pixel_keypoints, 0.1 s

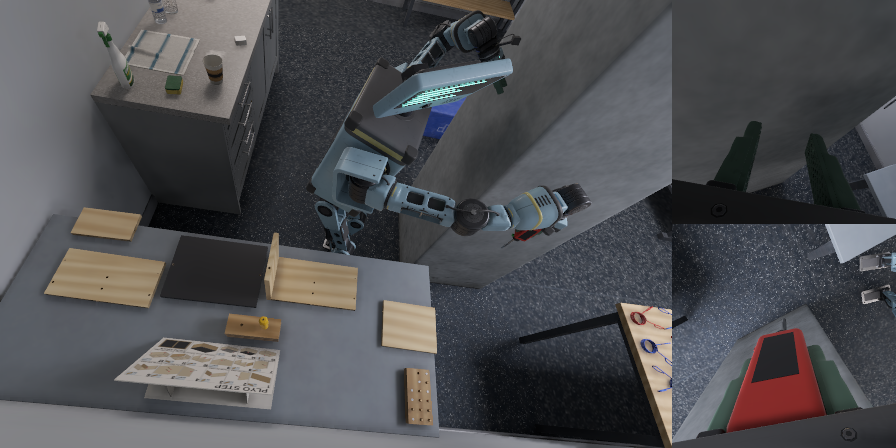R 671 25 1132, -16 48 87, -93 -37 4, 42. L 611 -505 1183, 56 69 46, -50 72 -48, 40. Base. Camera 2058, 15 -47 -87

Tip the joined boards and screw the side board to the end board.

R712484499695513500680505499 L653250500 B500500500
